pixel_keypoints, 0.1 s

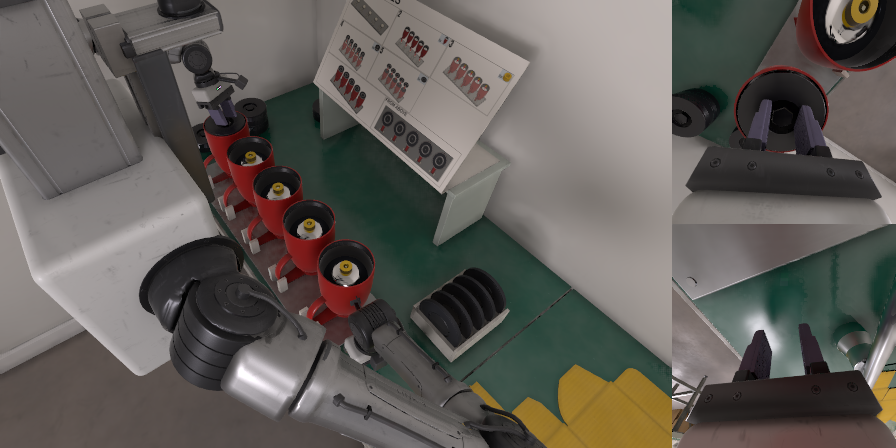R 70 296 907, 0 63 78, 88 -36 29, 36. L -310 -300 1152, 24 71 66, -48 68 -56, 31. Base. Camera 1691, 0 -63 -78

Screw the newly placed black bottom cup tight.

R534665500 L375280496378353494399327513 B500500500
